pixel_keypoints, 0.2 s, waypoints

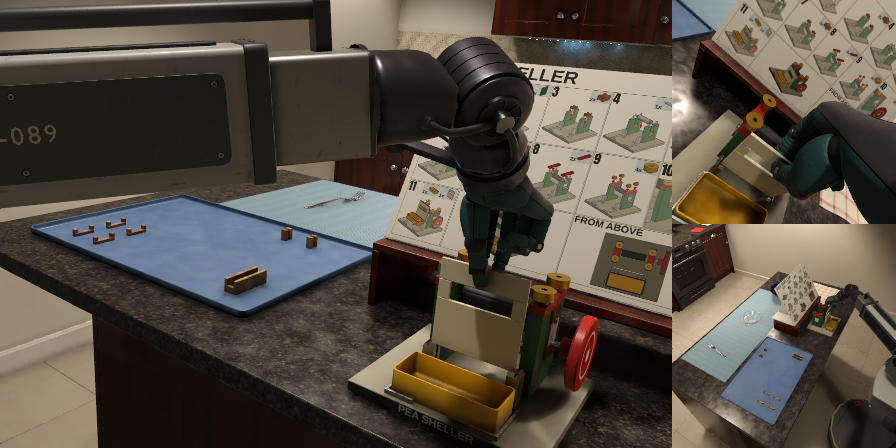R 157 54 656, -5 95 31, 57 -23 79, 0, tips 15 42 121, 23 56 121, 6 55 122, -8 29 70, -16 29 62. Base. Camera 381, 7 -95 -29

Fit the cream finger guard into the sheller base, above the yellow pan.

R660417501t503520490i498490496m499490495r500500497l501500502 B500500500
